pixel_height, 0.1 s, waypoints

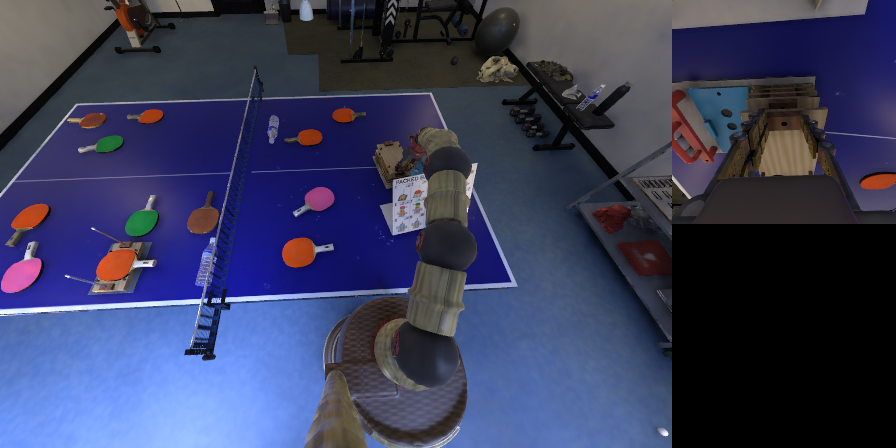R 356 898 852, -7 95 30, -97 0 -22, 49. Base. Head -3 60. Camera 1038, 0 87 49, 100 0 0

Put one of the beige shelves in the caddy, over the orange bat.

R404161191501499500491 B499500500 E499501
